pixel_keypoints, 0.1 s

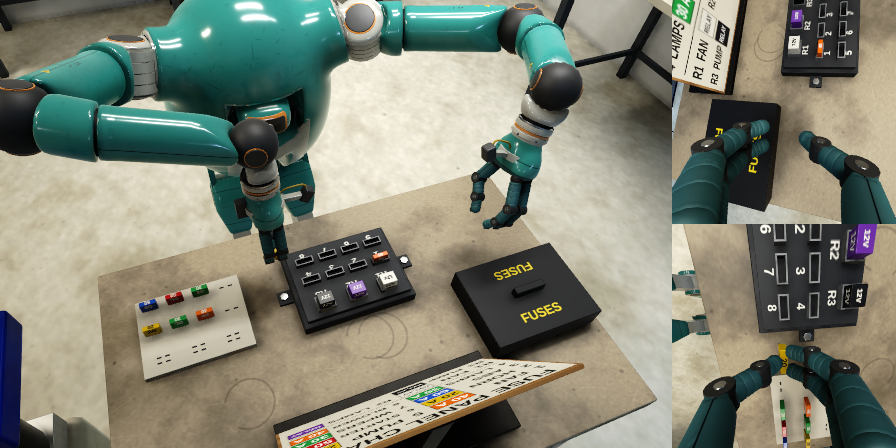R -114 45 872, 2 68 73, 34 68 -65, 2, tips 0 -10 144, 12 10 146, -12 9 146. L 264 -20 862, -30 81 51, -39 -59 71, 32, tips 0 25 146, 12 -24 147, -12 -24 147. Base. Camera 814, 1 -61 -79

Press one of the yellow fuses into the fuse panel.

R459452514463520511466530515t500532478i500474485m500472484 L681393500638469502658496497t500500500i500500500m500500500 B500500500
